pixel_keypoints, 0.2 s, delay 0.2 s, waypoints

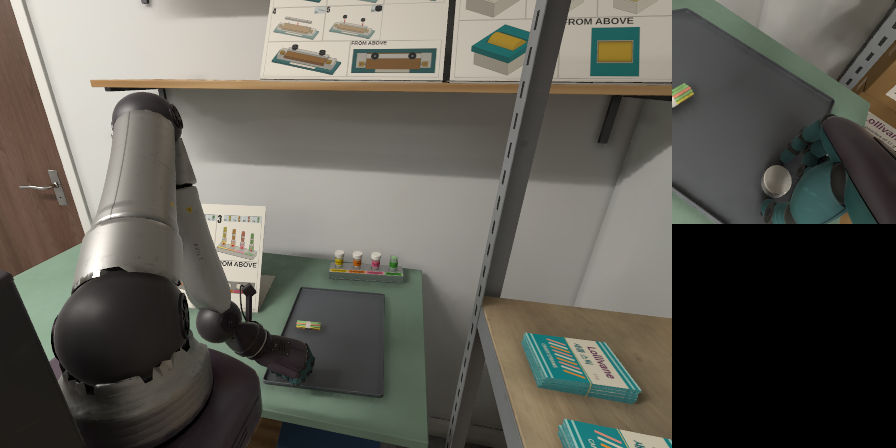R -94 321 741, -1 78 62, 100 0 2, 28, tips 15 17 125, 15 76 125, 7 44 74, -10 40 66, -21 39 59. Base. Camera 612, 1 -92 -40

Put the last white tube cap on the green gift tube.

R452673501447719501465718501t500506500i500496501m500500499r500500500l501500499 B500499500
